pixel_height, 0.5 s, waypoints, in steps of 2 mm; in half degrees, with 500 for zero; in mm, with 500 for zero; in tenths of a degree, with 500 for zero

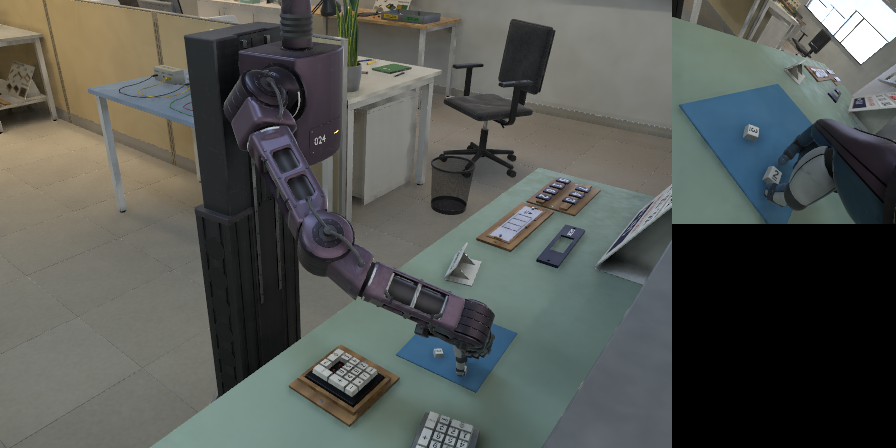R 243 719 802, 1 100 3, 39 -3 92, 14, tips 13 21 105, 13 58 106, 6 37 62, -8 34 55, -18 33 50. Base. Camera 1502, 0 47 88, 100 -1 0

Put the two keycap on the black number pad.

R461365388500501500499t500502500i500497500m500500500r500500499l500500500 B500500500
